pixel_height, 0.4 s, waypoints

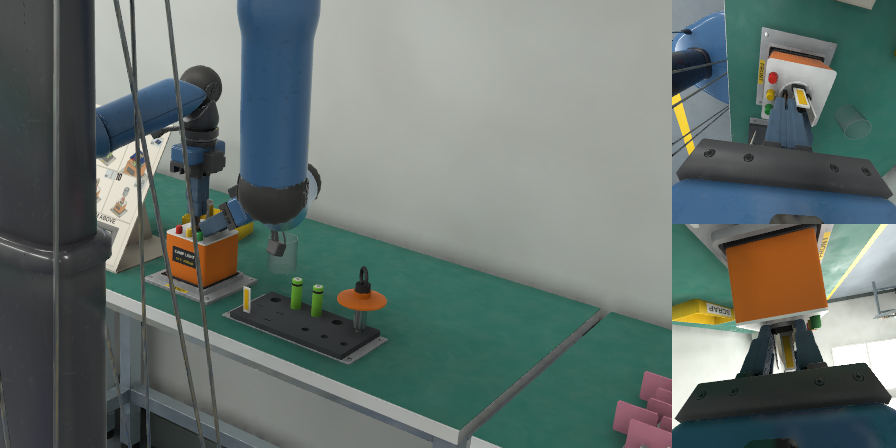R -177 644 1726, -68 56 47, -57 0 -82, 30. L -209 612 1725, 0 100 0, 57 0 82, 2. Base. Camera 765, 2 34 94, 100 -7 0

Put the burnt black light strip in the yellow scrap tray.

R213229113498500499499 L196203161500500500498 B500500500
